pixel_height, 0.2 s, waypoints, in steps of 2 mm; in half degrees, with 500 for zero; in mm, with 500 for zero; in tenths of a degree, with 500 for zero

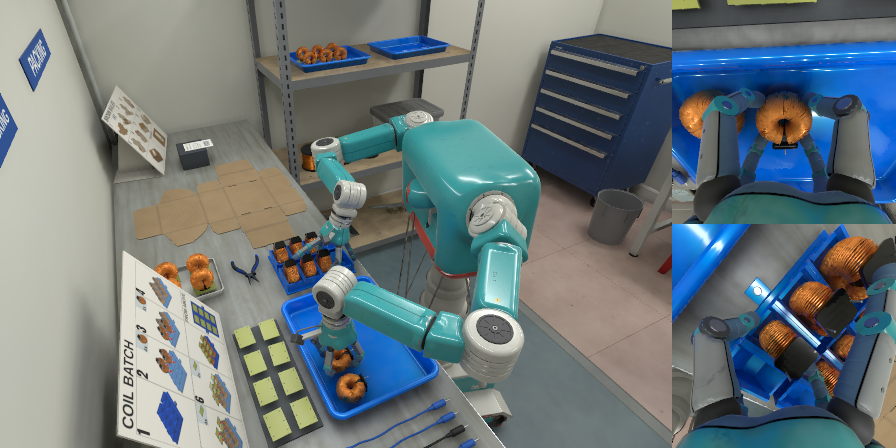R -47 763 888, -33 93 -14, -42 -1 91, 71, tips 0 -42 123, 96 0 109, 0 42 123, -94 0 111. L -13 779 574, 1 100 -1, -92 1 38, 56, tips 0 35 123, 35 0 123, 0 -34 122, -34 0 123. Base. Camera 1604, -1 58 81, 100 2 0

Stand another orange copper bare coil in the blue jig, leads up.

R324260421500500500506t500498500i501500500m500503500r498500498 L337357413500500500485t500482495i474500490m500526491r526500491 B500500500
